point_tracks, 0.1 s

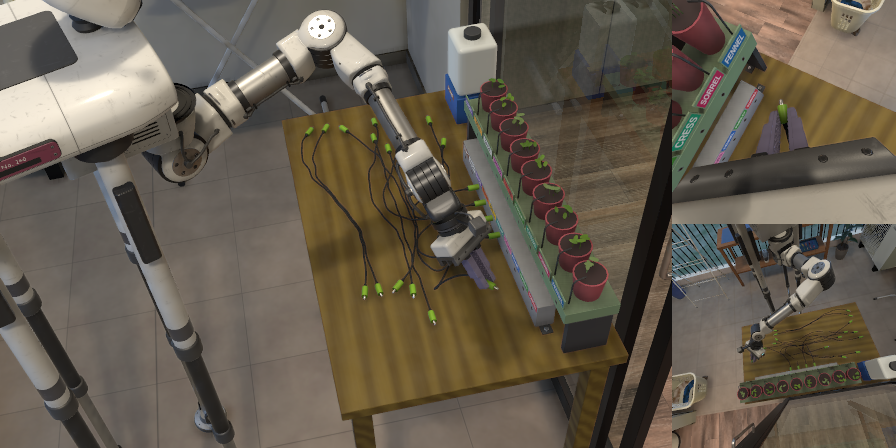R 280 103 1523, 51 81 30, -65 59 -48, 12. Base. Camera 1335, -10 -69 -72
0: (454.3, 226.6, 1.487)
1: (488.7, 272.9, 1.530)
2: (479.3, 283.4, 1.515)
base: (0.000, 0.000, 0.000)

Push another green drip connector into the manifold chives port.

0: (446.6, 218.5, 1.511)
1: (481.3, 261.8, 1.559)
2: (477.0, 268.9, 1.548)
